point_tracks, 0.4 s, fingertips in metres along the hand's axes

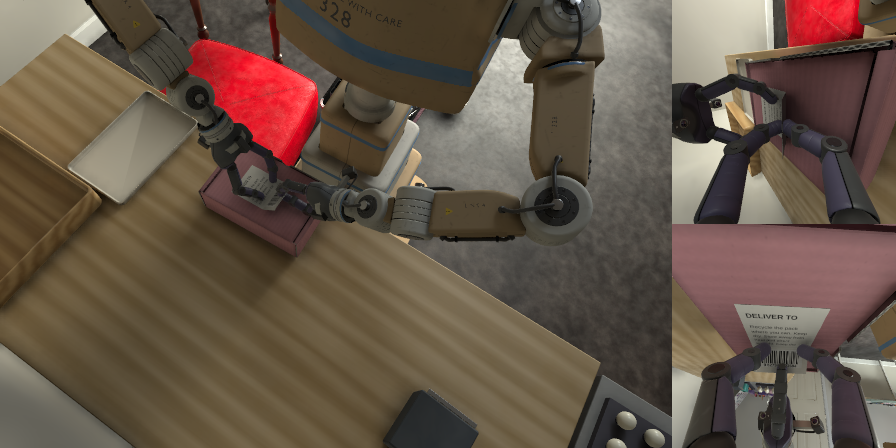R -145 -78 954, 44 61 66, 48 -78 40, 30, tips 0 -23 146, 0 23 146. L -103 -58 941, -74 -15 65, 46 59 67, 0, tips 0 4 144, 0 -6 146. Base. Camera 945, 6 -39 -92
0: (229.2, 142.1, 0.875)
1: (257.3, 193.8, 0.944)
2: (270.6, 175.6, 0.964)
3 thumb: (0.000, -0.023, 0.146)
4 index: (0.000, 0.023, 0.146)
10: (327.4, 201.7, 0.863)
11: (286.4, 197.4, 0.948)
12: (281.0, 191.2, 0.935)
13 thumb: (0.000, 0.004, 0.144)
14 index: (0.000, -0.006, 0.146)
base: (0.000, 0.000, 0.000)

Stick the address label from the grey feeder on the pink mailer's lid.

0: (229.8, 144.1, 0.884)
1: (257.4, 195.1, 0.954)
2: (270.5, 176.9, 0.973)
3 thumb: (0.000, -0.024, 0.147)
4 index: (0.000, 0.022, 0.147)
10: (323.6, 196.3, 0.850)
11: (286.3, 196.8, 0.942)
12: (280.3, 190.4, 0.930)
13 thumb: (0.000, 0.008, 0.145)
14 index: (0.000, -0.010, 0.146)
